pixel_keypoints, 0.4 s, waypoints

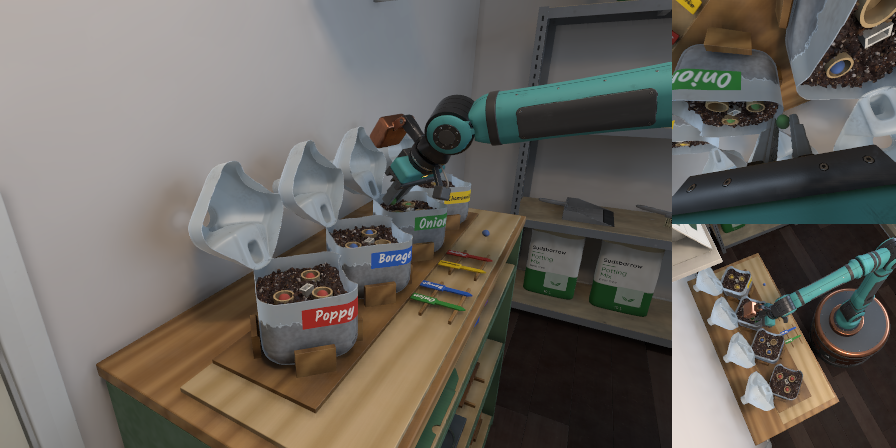R 125 -58 886, -37 52 77, -81 23 -55, 17. Camera 436, -2 -93 -36

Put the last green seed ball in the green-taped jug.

R612415582586462568578465573
